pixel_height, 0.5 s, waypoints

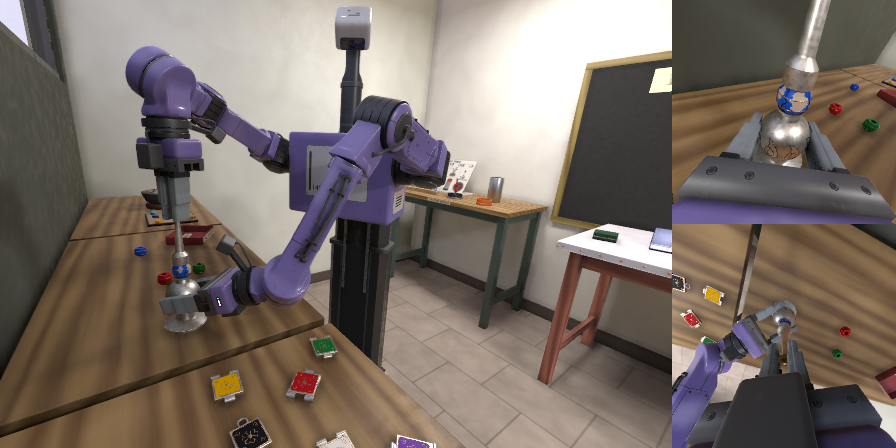R -269 129 507, 0 100 0, -91 0 41, 15. L -275 289 508, -95 26 15, 15 0 99, 59. Base. Camera 343, 1 26 96, 100 -4 0

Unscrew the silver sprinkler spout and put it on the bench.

R175211215500507500515 L180296053501500500490 B500500500
